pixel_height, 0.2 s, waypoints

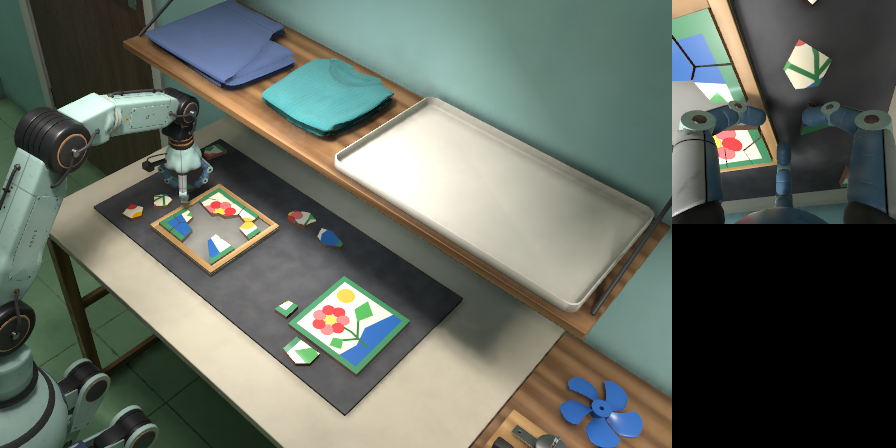R -296 1135 1288, 0 100 0, -10 0 99, 45, tips 0 -30 133, 26 15 133, -26 15 133. Base. Camera 1178, 5 69 72, 100 -7 0

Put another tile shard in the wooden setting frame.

R182183043500467500501t500500500i500500500m500500500
